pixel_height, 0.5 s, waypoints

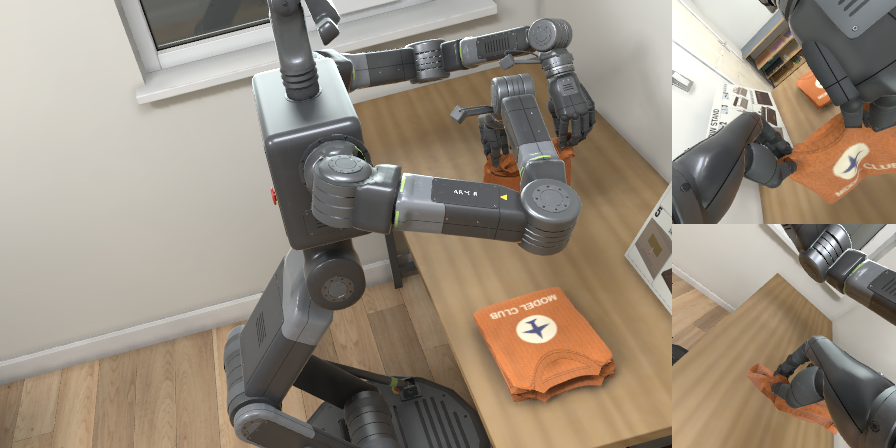R 162 928 1411, 0 100 0, -17 0 99, 4, tips 17 32 125, 22 51 126, 9 52 127, -12 46 121, -28 49 109. L 313 928 1424, 0 100 0, -17 0 99, 5, tips 16 -29 124, 22 -49 125, 4 -48 126, -13 -47 121, -27 -49 109. Base. Camera 1174, -11 59 80, 98 19 0

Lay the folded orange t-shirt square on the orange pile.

R493155246500500500496t503539481i496478489m496486493r500498499l500501500 L564141246500500500495t504462483i497520490m501511494r500500500l500500500 B431382502
